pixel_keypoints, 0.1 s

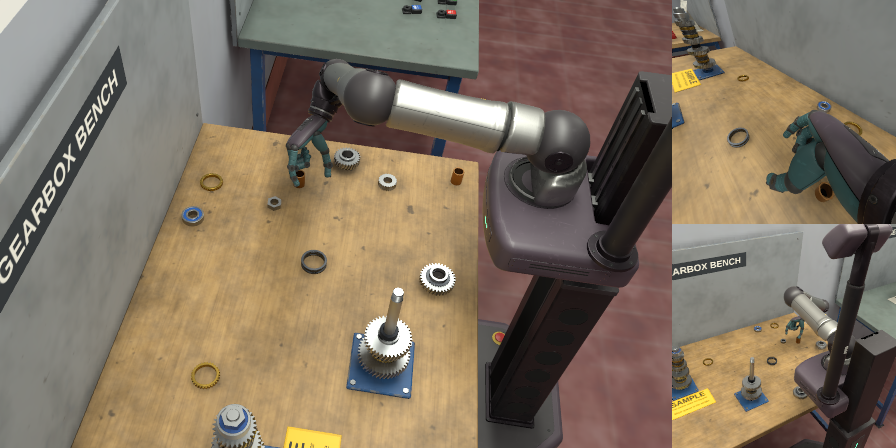R -56 -109 1555, 19 94 30, -91 28 -31, 42, tips 15 8 124, 15 85 125, 6 43 74, -10 40 66, -21 40 59. Base. Camera 1236, 6 -65 -76

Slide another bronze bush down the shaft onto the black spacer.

R456331536476401534454409536t500500500i500500500m500500499r500500499l500500499
